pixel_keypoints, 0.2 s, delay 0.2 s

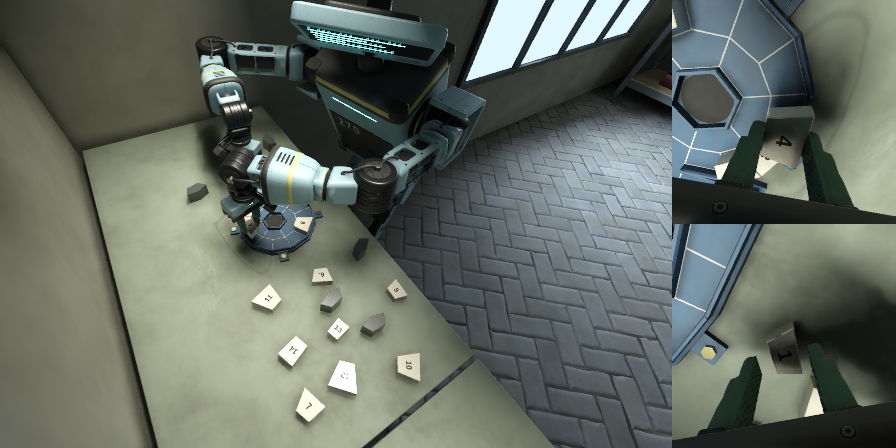R -298 -174 1035, -8 63 77, -95 -29 13, 42. L -240 1 874, -9 62 78, -69 53 -50, 34. Base. Camera 768, 8 -62 -78

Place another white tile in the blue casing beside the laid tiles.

R404377506418426506401419506 L409458506412505514418499496 B500500500
